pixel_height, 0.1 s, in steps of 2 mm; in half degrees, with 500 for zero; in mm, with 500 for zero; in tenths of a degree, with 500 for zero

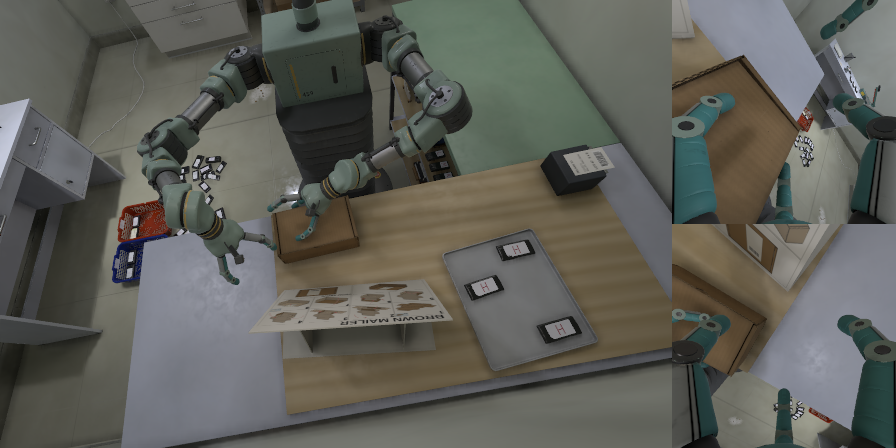R -336 756 280, 16 98 -7, -97 14 -21, 130, tips 0 -73 147, 63 37 146, -63 37 146. L -249 823 419, -84 49 -24, -51 -86 2, 120, tips 0 68 146, 59 -34 146, -59 -34 146. Base. Camera 1785, -12 90 42, 99 13 0

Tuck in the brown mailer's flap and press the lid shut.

R244253517500500500501t500500500i500500500m500500500 L288214484496500499501t500501500i499498500m500500500 B500500500
